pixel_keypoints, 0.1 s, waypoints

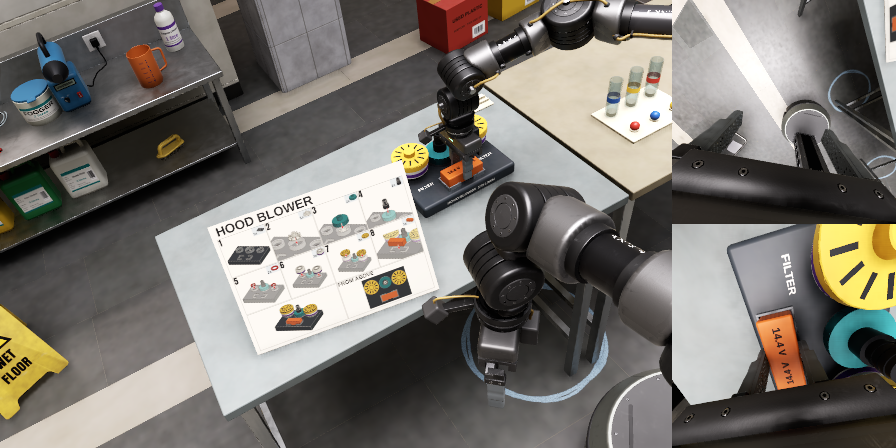R 308 -135 1495, 18 68 71, -45 -59 67, 39. L 232 191 851, 19 67 71, 29 -73 62, 110. Base. Camera 1100, -19 -67 -71

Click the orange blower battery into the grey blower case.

R622369510630433511618417507 L664629501 B499500500
